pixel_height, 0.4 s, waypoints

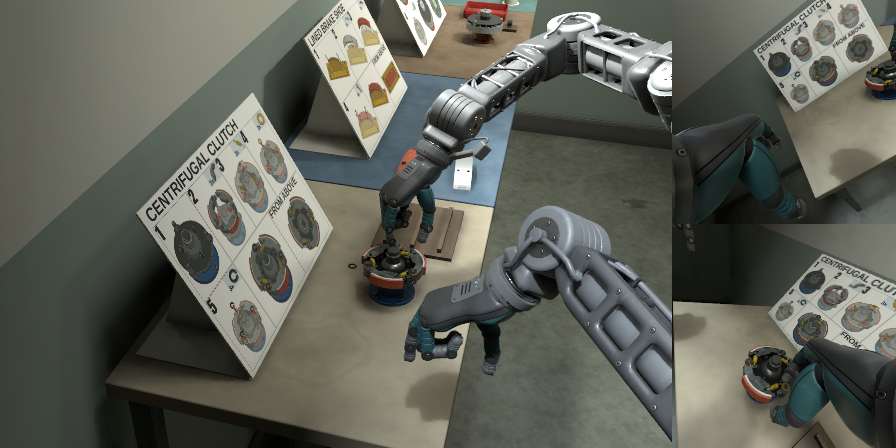R 127 723 1063, 7 98 -16, -92 0 -38, 23, tips 15 20 124, 15 73 125, 6 44 74, -10 40 66. L 142 642 686, 0 100 0, 97 0 -24, 56, tips 15 2 124, 15 -95 126, 6 -43 74, -10 -40 66. Base. Camera 802, 0 55 84, 100 -1 0

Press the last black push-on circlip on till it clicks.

R409238079500500500499t500501501i500500500m500500500r500500500 L448358159500500500501t500500500m500500500r500500500 B500500500
